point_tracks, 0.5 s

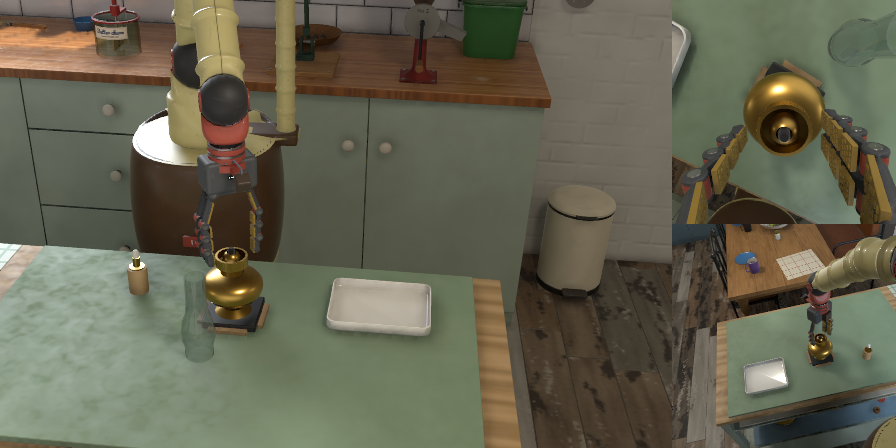R -187 41 1494, -2 88 48, -89 20 -40, 76. Camera 914, 2 -88 -48
0: (227.3, 185.9, 1.436)
1: (255.4, 240.5, 1.513)
2: (204.5, 252.1, 1.474)

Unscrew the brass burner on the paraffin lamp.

0: (227.4, 195.1, 1.445)
1: (247.5, 250.8, 1.516)
2: (212.9, 258.9, 1.489)
